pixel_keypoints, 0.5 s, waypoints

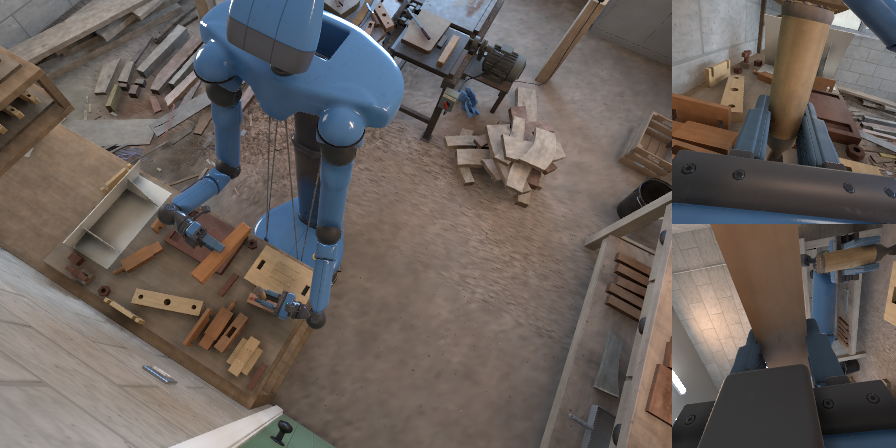R -393 90 1325, 83 55 -8, -15 36 92, 42. L -279 266 1441, -93 -35 10, 37 -85 38, 29. Base. Camera 2443, 5 -39 -92

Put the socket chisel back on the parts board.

R347511529365554546370550541 L454623500425601496423608504 B500500500
